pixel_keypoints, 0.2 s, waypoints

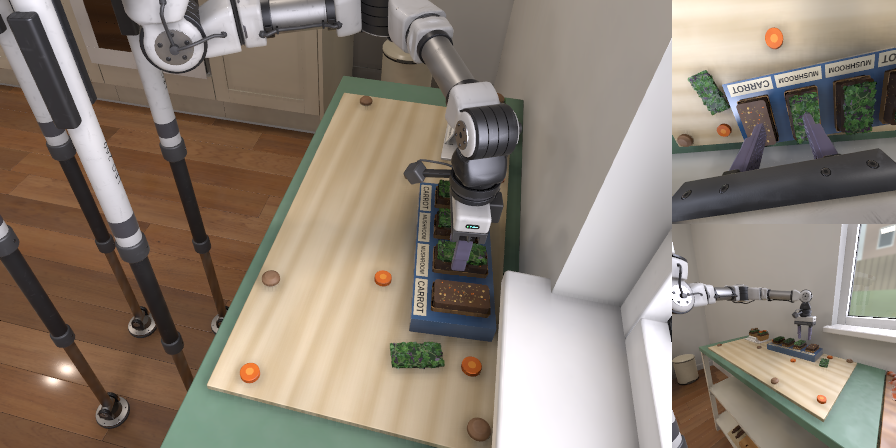R 193 39 838, 0 71 71, 12 -70 70, 50. Base. Camera 1545, 0 -70 -71

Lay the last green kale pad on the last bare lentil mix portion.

R624479459612592462609539464 B500500500
